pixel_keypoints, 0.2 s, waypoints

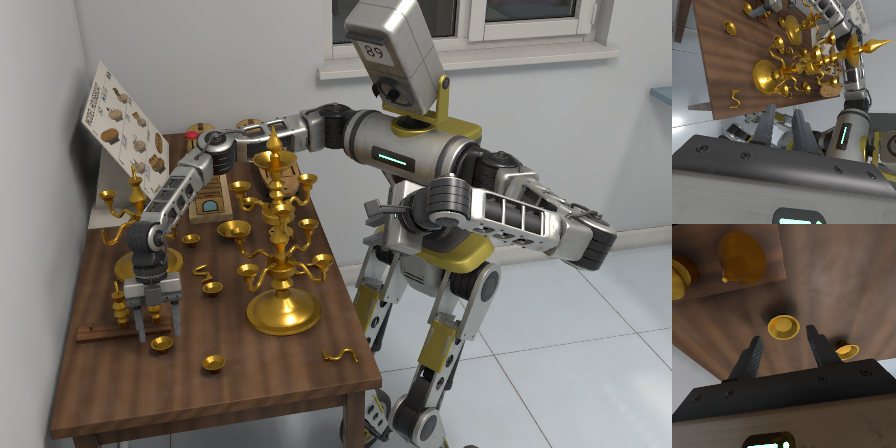R -368 227 1451, 7 96 26, 97 -13 20, 61. L 63 13 1202, -50 22 84, 15 -93 34, 24. Base. Camera 1743, -1 -87 -50

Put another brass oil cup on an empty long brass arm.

R317593507306677507345668507 L576486500537492500534528500 B500500500
